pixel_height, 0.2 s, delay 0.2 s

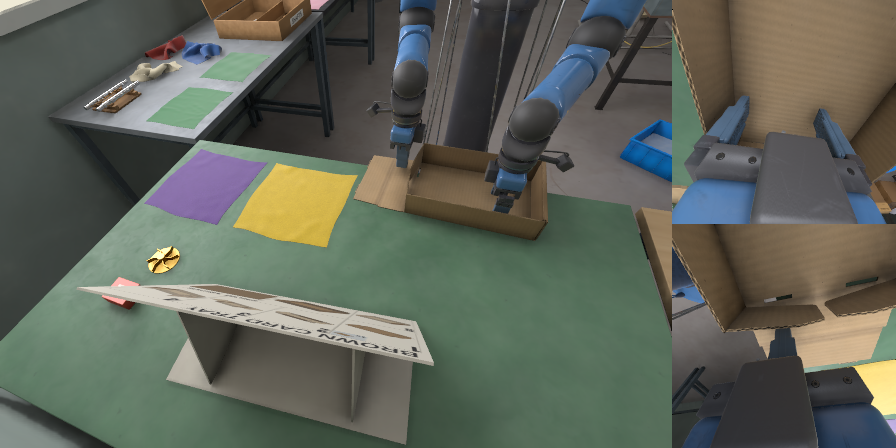R 130 550 664, 0 100 0, -37 0 -93, 0. L 326 563 500, 1 100 0, 36 0 93, 94. Base. Camera 578, -7 76 64, 100 9 0

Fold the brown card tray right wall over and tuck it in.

R396159031501522495501 L494208003500500499501 B500500500
